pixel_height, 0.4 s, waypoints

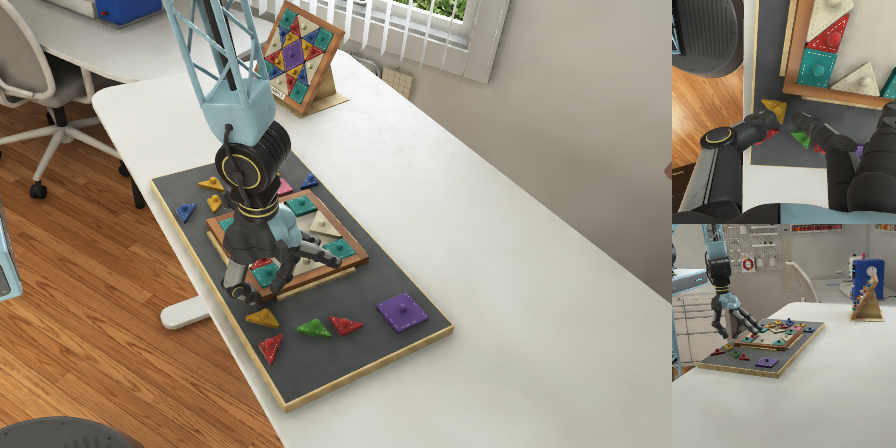R -59 734 678, 5 100 4, 79 -7 62, 20, tips 0 -22 176, 30 124 157, 0 20 178, -30 124 157. Base. Camera 822, 5 65 76, 100 -8 0

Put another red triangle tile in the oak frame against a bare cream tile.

R266326076500499500501t500500500i500499500m500500500r500500500 B500500500
